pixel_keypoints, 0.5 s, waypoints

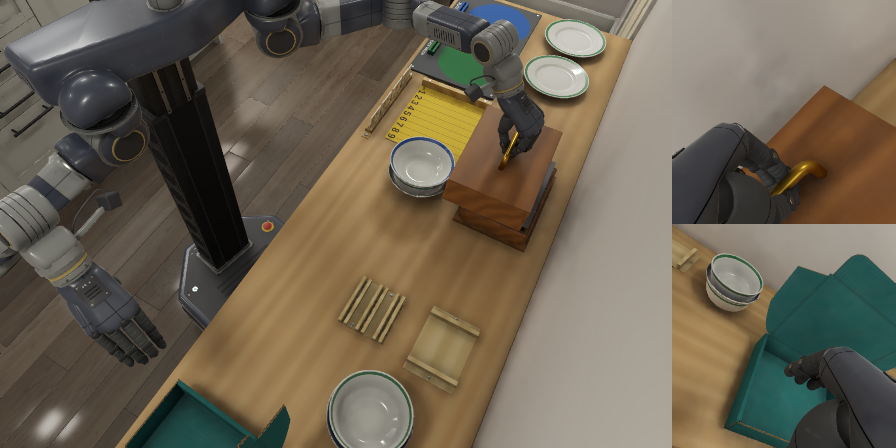R -324 158 787, 0 54 84, 74 57 -36, 96, tips 15 -12 123, 21 106 124, 4 106 125, -13 107 122, -28 104 102. L 375 -160 1056, -2 54 84, -75 -56 35, 0, tips 17 -44 123, 21 -52 125, 7 -45 122, -12 -46 121, -27 -50 109. Base. Camera 1877, 0 -54 -84

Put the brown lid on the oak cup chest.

R271598500279611500322680500 L711327529685383527696392525t499466480i497526485m499506496r501502498l502503499 B500500500
